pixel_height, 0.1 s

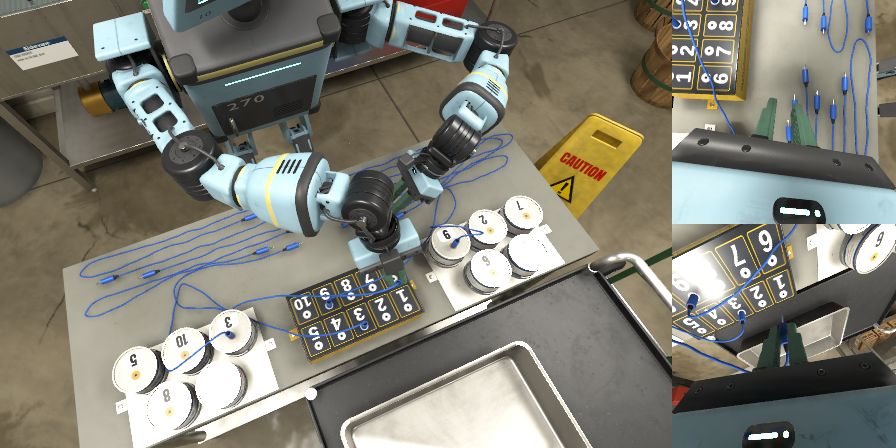R 104 684 221, 30 91 -29, 93 -21 31, 12. L 118 768 425, -54 80 -28, -25 16 95, 22. Base. Camera 876, -1 90 44, 100 1 0

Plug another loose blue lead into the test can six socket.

R407287163481484506488 L384207083502487525500 B500500500
